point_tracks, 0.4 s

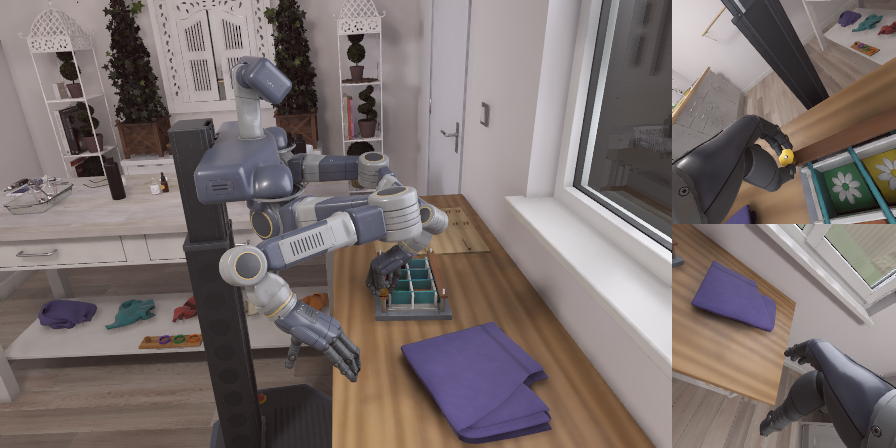R -26 252 816, 6 92 40, 99 1 -15, 96, tips 15 -12 123, 21 106 124, 4 106 125, -13 107 122, -28 104 102. L 131 180 1238, 2 92 39, 99 -6 10, 18, tips 15 -30 124, 24 -64 126, 6 -63 124, -10 -40 62, -21 -40 56. Base. Camera 755, -5 -92 -40
0: (315.8, 307.2, 0.768)
1: (289.2, 361.7, 0.825)
2: (352.7, 365.1, 0.807)
3: (0.015, -0.012, 0.123)
4: (0.021, 0.106, 0.124)
5: (0.004, 0.106, 0.125)
6: (-0.013, 0.107, 0.122)
7: (-0.028, 0.104, 0.102)
10: (384.1, 249.3, 1.192)
11: (389.8, 288.3, 1.240)
12: (376.0, 289.3, 1.236)
13: (0.015, -0.030, 0.124)
14: (0.024, -0.064, 0.126)
15: (0.006, -0.063, 0.124)
16: (-0.010, -0.040, 0.062)
17: (-0.021, -0.040, 0.056)
base: (0.000, 0.000, 0.000)

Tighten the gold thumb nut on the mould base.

0: (315.8, 307.0, 0.768)
1: (289.2, 361.5, 0.825)
2: (352.6, 364.9, 0.807)
10: (383.3, 250.1, 1.188)
11: (385.8, 290.2, 1.232)
12: (379.1, 287.3, 1.246)
13: (0.017, -0.051, 0.116)
14: (0.022, -0.051, 0.121)
15: (0.006, -0.054, 0.121)
16: (-0.010, -0.041, 0.058)
17: (-0.021, -0.040, 0.053)
